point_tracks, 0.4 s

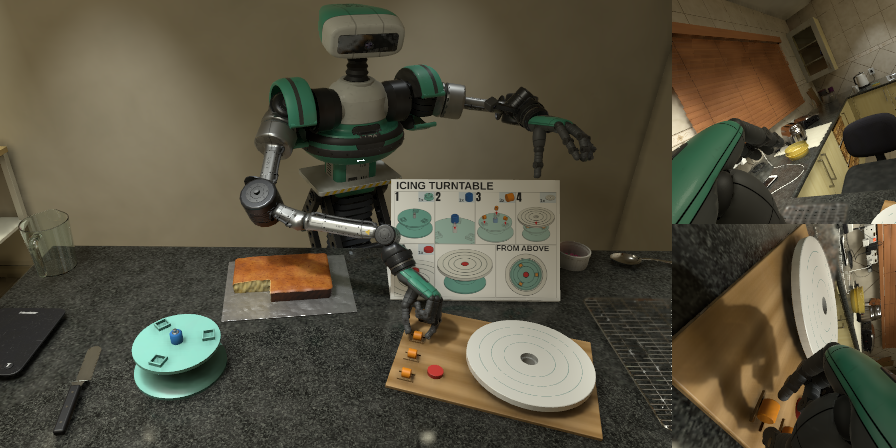R 183 237 1146, -19 98 -5, 94 16 -29, 16, tips 15 25 124, 15 69 125, 6 43 74, -10 40 66, -21 39 59. L 476 -128 1114, 4 97 -23, -38 23 90, 96, tips 15 12 123, 21 -106 124, 4 -106 125, -13 -107 122, -28 -104 102. Base. Camera 787, 0 -88 -48
0: (427.5, 276.4, 1.152)
1: (409.8, 328.0, 1.151)
2: (426.0, 331.7, 1.140)
3: (0.015, 0.025, 0.124)
4: (0.015, 0.069, 0.125)
5: (0.006, 0.043, 0.074)
6: (-0.010, 0.040, 0.066)
7: (-0.021, 0.039, 0.059)
10: (548.9, 112.0, 1.142)
11: (536.7, 172.0, 1.166)
12: (577.8, 154.0, 1.062)
13: (0.015, 0.012, 0.123)
14: (0.021, -0.106, 0.124)
15: (0.004, -0.106, 0.125)
16: (-0.013, -0.107, 0.122)
17: (-0.028, -0.104, 0.102)
base: (0.000, 0.000, 0.000)

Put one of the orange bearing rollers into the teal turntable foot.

0: (427.3, 278.4, 1.153)
1: (412.2, 330.5, 1.151)
2: (423.4, 333.1, 1.144)
3: (0.015, 0.030, 0.123)
4: (0.016, 0.062, 0.124)
5: (0.006, 0.043, 0.073)
6: (-0.010, 0.041, 0.065)
10: (548.9, 111.9, 1.142)
11: (536.6, 171.8, 1.166)
12: (577.8, 153.9, 1.062)
